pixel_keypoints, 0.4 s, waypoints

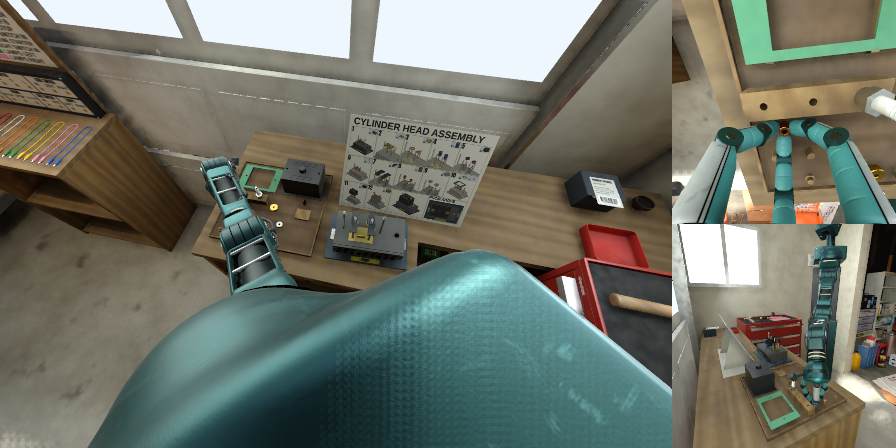R -351 -70 873, 0 48 88, 67 65 -36, 11, tips 0 -15 153, 14 8 153, -9 5 153. Base. Head -39 61. Camera 1620, 0 -48 -88

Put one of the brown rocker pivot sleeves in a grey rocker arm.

R385436500397467498400472503t500505498i494497497m504498497 B500500501
